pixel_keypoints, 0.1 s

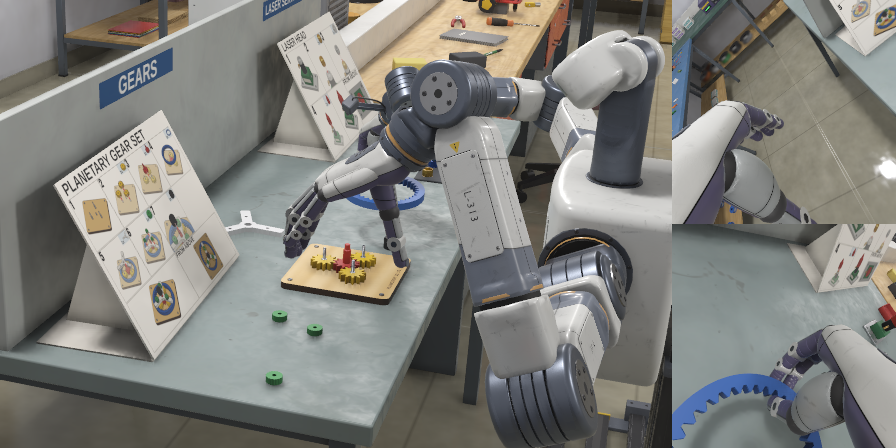R 70 -99 2207, -5 93 37, -33 -37 87, 11, tips 15 34 124, 24 60 125, 6 60 124, -10 41 57, -22 41 51. L 15 28 1256, -5 93 37, 96 14 -24, 96, tips 15 12 123, 21 -106 124, 4 -106 125, -13 -107 122, -28 -104 102. Camera 828, 5 -93 -37

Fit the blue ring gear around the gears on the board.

R531344481529436483525431479t502526489i498487495m499488495r499501499l500500500 L518384500563548500464525500
